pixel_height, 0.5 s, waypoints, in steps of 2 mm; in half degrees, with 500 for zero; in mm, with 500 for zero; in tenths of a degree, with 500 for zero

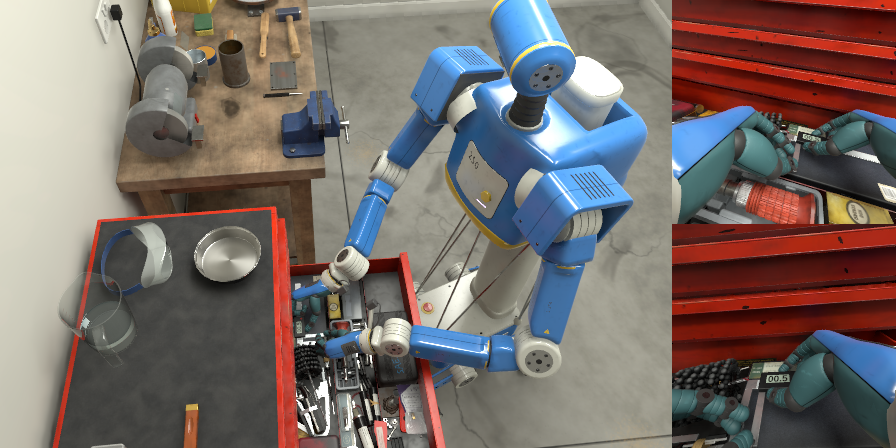R -99 1381 668, -18 71 -68, -97 0 25, 15, tips 15 26 124, 15 68 125, 6 44 68. L -35 1371 633, -46 67 58, 79 1 61, 6, tips 15 -36 124, 21 -57 126, 4 -57 124. Base. Camera 2140, 0 81 59, 100 0 0

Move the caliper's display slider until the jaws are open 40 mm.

R298316379500500500486t501508499i501492499m500500495 L323336382500500499502t500500500i500500500m499495503 B500500500
